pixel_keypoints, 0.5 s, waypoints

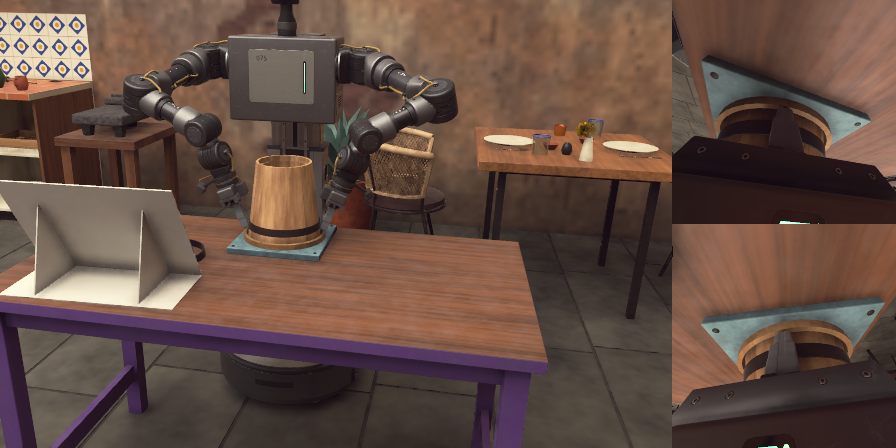R -263 -5 1794, 35 89 29, 5 -33 94, 0. L -33 5 1787, -38 87 32, -4 33 -94, 0. Base. Camera 1380, 2 -95 -33

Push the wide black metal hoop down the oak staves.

R392434498408492497409488497 L504440499487498496488493501 B500500500
